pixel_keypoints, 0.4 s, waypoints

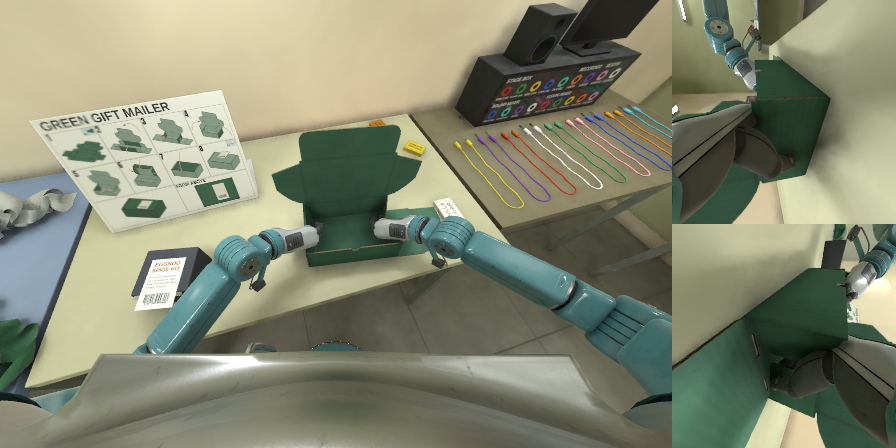R 135 -8 653, 0 -29 96, -100 6 2, 0, tips 15 39 125, 21 52 126, 5 50 123. L -80 18 612, -2 -22 98, -99 17 2, 10, tips 15 -38 123, 21 -63 124, 4 -63 125. Base. Head 0 57. Camera 565, 0 -54 -84

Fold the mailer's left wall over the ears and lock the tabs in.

R555521524548498518542498518t504530486i498480490m500494497 L465527501467509501475507501t502492497i499505499m500504498 B500500500
